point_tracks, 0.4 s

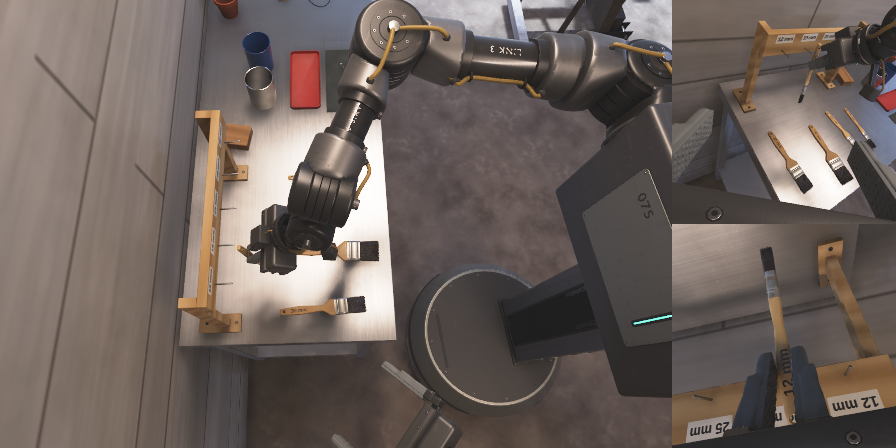R -154 55 843, -58 29 76, 3 94 -33, 14. L 43 256 631, -67 -38 64, 59 -79 16, 110. Camera 1052, -1 -34 -94
0: (284.5, 235.0, 0.752)
1: (253.4, 243.8, 0.849)
2: (252.9, 261.0, 0.838)
10: (434.7, 466.9, 0.554)
11: (392.2, 366.2, 0.641)
12: (338.1, 445.0, 0.621)

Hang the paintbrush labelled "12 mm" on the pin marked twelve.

0: (294.1, 268.1, 0.779)
1: (253.2, 274.9, 0.860)
2: (252.9, 285.2, 0.854)
10: (434.7, 467.6, 0.554)
11: (392.2, 366.8, 0.641)
12: (338.1, 445.6, 0.621)
